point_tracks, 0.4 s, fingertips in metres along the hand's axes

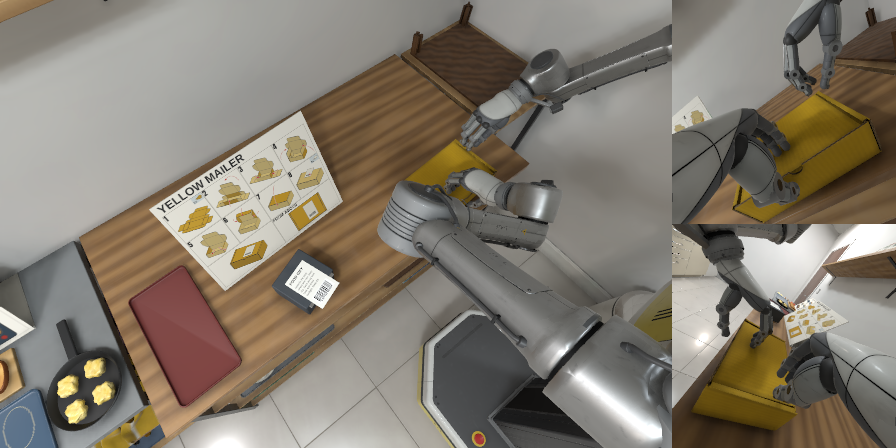R 393 -229 974, -19 52 83, -88 28 -37, 15, tips 18 45 135, 24 77 136, 7 76 135, -12 61 132. L 352 -82 947, -9 27 96, 65 75 -15, 48, tips 13 -19 134, 25 -83 135, 6 -83 135, -11 -83 131. Base. Camera 916, -5 -43 -90
0: (499.3, 107.8, 0.874)
1: (478.8, 140.5, 0.981)
2: (469.8, 142.9, 0.968)
3 thumb: (0.018, 0.045, 0.135)
4 index: (0.024, 0.077, 0.136)
5 middle: (0.007, 0.076, 0.135)
6 ring: (-0.012, 0.061, 0.132)
10: (485.6, 175.4, 0.832)
11: (472.0, 202.2, 0.942)
12: (454.7, 184.1, 0.952)
13 thumb: (0.013, -0.019, 0.134)
14 index: (0.025, -0.083, 0.135)
15 middle: (0.006, -0.083, 0.135)
16 ring: (-0.011, -0.083, 0.131)
base: (0.000, 0.000, 0.000)

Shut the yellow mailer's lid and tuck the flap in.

0: (499.2, 107.8, 0.875)
1: (477.6, 140.8, 0.979)
2: (470.9, 142.6, 0.970)
3 thumb: (0.018, 0.046, 0.135)
4 index: (0.024, 0.067, 0.136)
5 middle: (0.007, 0.068, 0.135)
6 ring: (-0.012, 0.056, 0.131)
10: (485.5, 175.8, 0.834)
11: (472.1, 202.5, 0.943)
12: (455.1, 184.9, 0.954)
13 thumb: (0.013, -0.018, 0.134)
15 middle: (0.006, -0.079, 0.135)
16 ring: (-0.011, -0.084, 0.131)
